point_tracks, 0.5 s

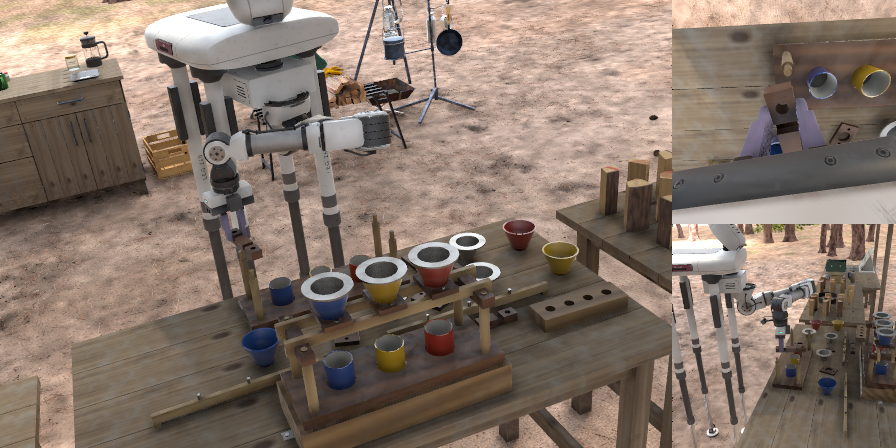R -247 23 1771, 12 89 44, 86 -32 41, 27. Base. Camera 1010, -12 -89 -45
0: (225.8, 187.9, 1.718)
1: (226.1, 235.2, 1.761)
2: (243.5, 229.1, 1.780)
base: (0.000, 0.000, 0.000)

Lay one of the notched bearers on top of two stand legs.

0: (229.7, 196.5, 1.750)
1: (231.2, 241.4, 1.799)
2: (245.7, 237.5, 1.808)
